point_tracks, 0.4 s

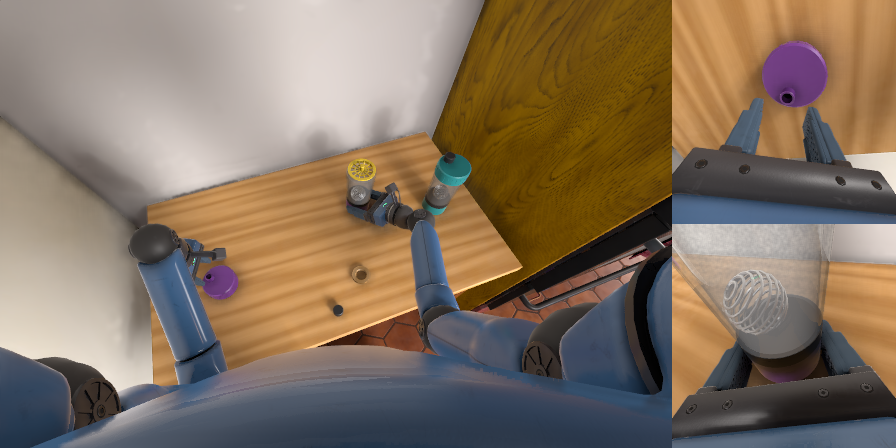R 73 -75 935, -74 -31 59, 61 -69 39, 74. L -346 121 735, -5 38 92, -9 92 -38, 48. Base. Camera 795, 0 -50 -87
0: (388.7, 210.7, 0.864)
1: (348.9, 209.8, 0.916)
2: (365.6, 190.8, 0.953)
10: (178.9, 257.7, 0.625)
11: (196.3, 283.5, 0.722)
12: (203.6, 257.5, 0.748)
base: (0.000, 0.000, 0.000)

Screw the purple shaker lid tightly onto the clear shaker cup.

0: (388.6, 210.8, 0.865)
1: (349.7, 209.0, 0.920)
2: (364.7, 191.8, 0.953)
10: (184.7, 257.6, 0.659)
11: (201.8, 284.1, 0.752)
12: (208.2, 263.7, 0.778)
